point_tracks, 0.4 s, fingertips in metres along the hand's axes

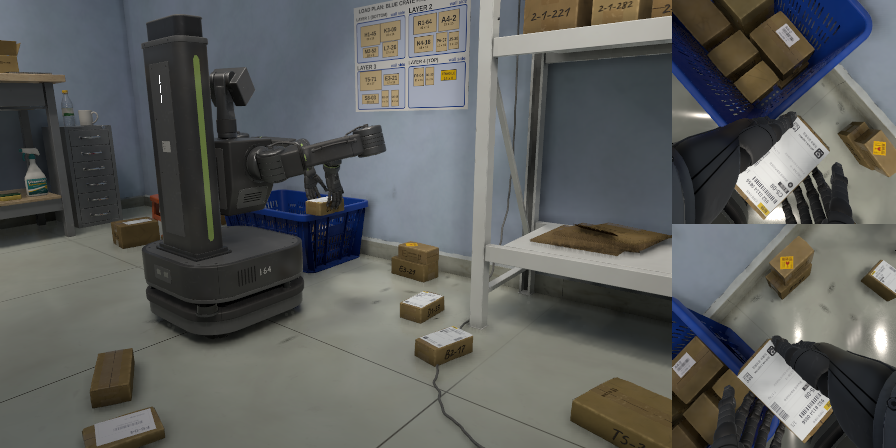R -37 -126 1977, -49 42 76, 56 82 -9, 22, tips 57 74 72, 26 105 95, 5 112 100, -17 106 95, -38 89 83. L -40 -127 1981, 71 63 -31, 30 -67 -68, 23, tips 58 -74 73, 26 -105 94, 4 -113 100, -17 -106 95, -38 -89 83. Base. Camera 673, -3 -97 -22
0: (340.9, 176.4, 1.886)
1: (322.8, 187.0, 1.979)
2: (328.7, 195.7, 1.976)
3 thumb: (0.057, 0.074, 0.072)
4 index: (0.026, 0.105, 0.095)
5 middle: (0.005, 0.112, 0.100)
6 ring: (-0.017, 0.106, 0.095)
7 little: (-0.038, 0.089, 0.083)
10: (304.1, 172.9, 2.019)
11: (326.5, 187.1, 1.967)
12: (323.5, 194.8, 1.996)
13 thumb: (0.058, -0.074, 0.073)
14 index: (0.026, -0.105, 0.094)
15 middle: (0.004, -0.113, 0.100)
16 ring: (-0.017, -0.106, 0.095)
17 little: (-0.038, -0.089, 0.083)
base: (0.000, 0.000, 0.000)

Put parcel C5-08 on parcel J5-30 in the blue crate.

0: (327.2, 171.9, 1.983)
1: (311.4, 183.0, 2.076)
2: (314.9, 188.4, 2.074)
3 thumb: (0.058, 0.074, 0.072)
4 index: (0.025, 0.102, 0.097)
5 middle: (0.004, 0.107, 0.103)
6 ring: (-0.017, 0.100, 0.099)
7 little: (-0.037, 0.087, 0.084)
10: (294.2, 168.8, 2.112)
11: (314.8, 183.2, 2.063)
12: (313.1, 188.1, 2.082)
14 index: (0.025, -0.103, 0.096)
15 middle: (0.004, -0.107, 0.103)
16 ring: (-0.017, -0.098, 0.099)
17 little: (-0.037, -0.087, 0.084)
